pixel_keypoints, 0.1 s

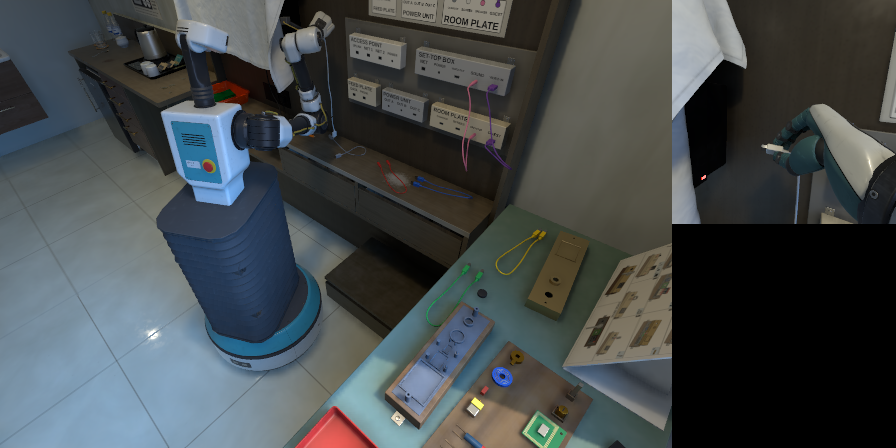R -73 -724 1370, -14 -15 98, 49 -87 -7, 4, tips 15 35 124, 24 53 126, 7 54 126, -10 42 56, -22 42 51. Base. Camera 1643, -7 -73 -68

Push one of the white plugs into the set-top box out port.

R482192500479213500480209500t503524490i497486494m498488494r500499501l500500500 B500500500
